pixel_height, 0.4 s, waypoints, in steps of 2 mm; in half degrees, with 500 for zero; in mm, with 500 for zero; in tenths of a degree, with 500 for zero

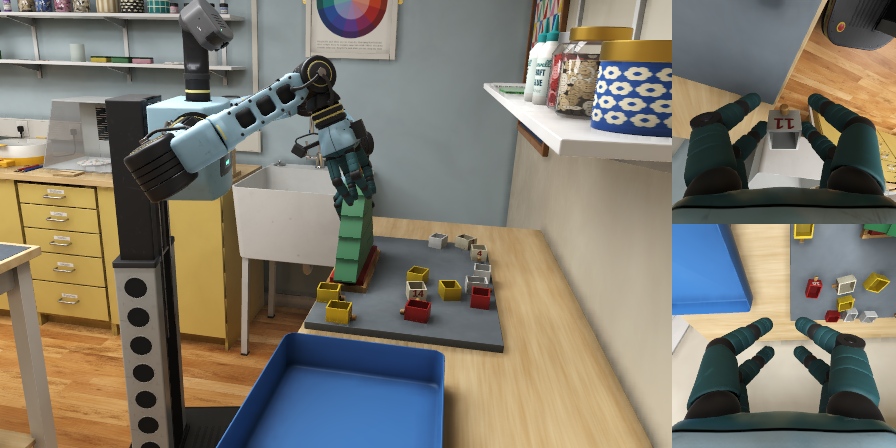R 50 236 963, 41 91 -10, 25 0 97, 22, tips 18 -19 131, 19 20 131, -19 19 131, -19 -19 131. L 58 438 1523, -4 96 27, -98 1 -18, 48, tips 19 32 131, 19 -32 131, -19 -25 133, -19 26 133. Base. Camera 1417, 1 30 95, 100 -2 0

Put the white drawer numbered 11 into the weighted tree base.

R359191590500500500501r500500500 L335215489507593499499t500500500i500500500m500513497r500486497 B500500500
